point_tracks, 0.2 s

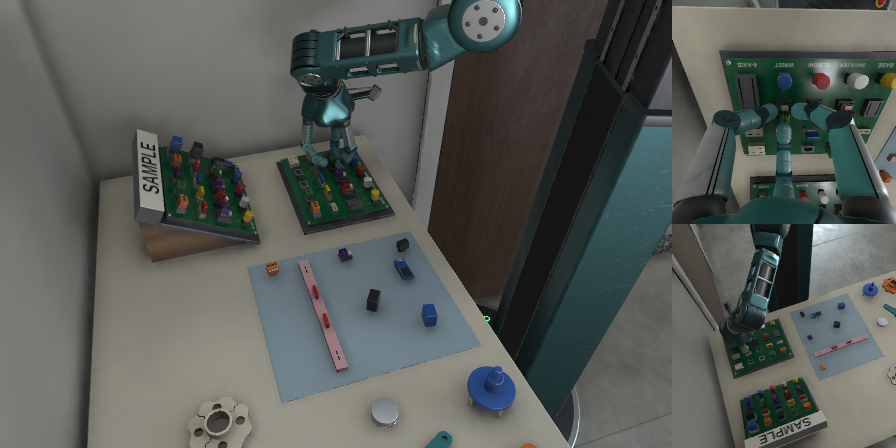R -8 -129 989, 6 75 66, -21 65 -73, 20, tips 0 -18 152, 17 10 153, -15 8 152. Base. Camera 1370, 0 -74 -67
0: (326.6, 101.1, 0.911)
1: (333.2, 151.5, 1.004)
2: (328.9, 162.8, 0.975)
3: (0.000, -0.018, 0.152)
4: (0.017, 0.010, 0.153)
5: (-0.015, 0.008, 0.152)
base: (0.000, 0.000, 0.000)

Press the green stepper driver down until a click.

0: (326.8, 99.7, 0.908)
1: (333.4, 150.3, 1.002)
2: (329.0, 161.7, 0.973)
4: (0.016, 0.010, 0.153)
5: (-0.015, 0.009, 0.152)
